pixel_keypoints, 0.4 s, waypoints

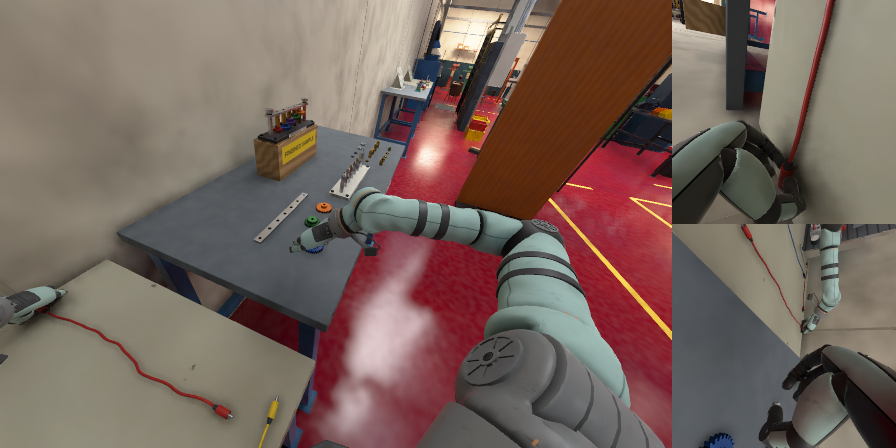R -74 56 552, -36 29 89, -88 21 -42, 12, tips 14 22 90, 15 57 92, 5 36 62. L -656 191 500, -63 48 61, -30 58 -76, 5, tips 15 -27 90, 15 -51 92, 5 -37 62. Base. Head -38 31. Camera 533, 11 -77 -63

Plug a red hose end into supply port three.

R483514500476529503462536497t500501500m500500499 L197604501202632506212621496t500497498i500505498m500500499 B500500500
